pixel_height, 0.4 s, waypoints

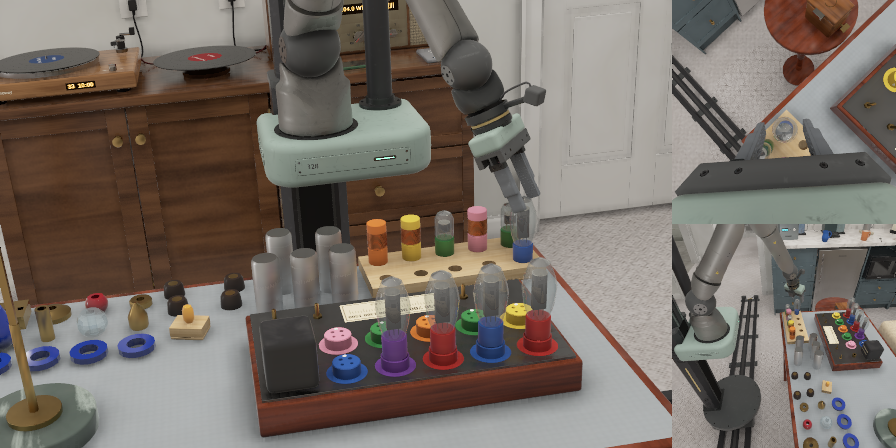R 257 546 1331, 37 91 -21, -51 0 -86, 53. Base. Camera 675, -3 39 92, 100 7 0

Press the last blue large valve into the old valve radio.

R523218092500500500500 B500500500
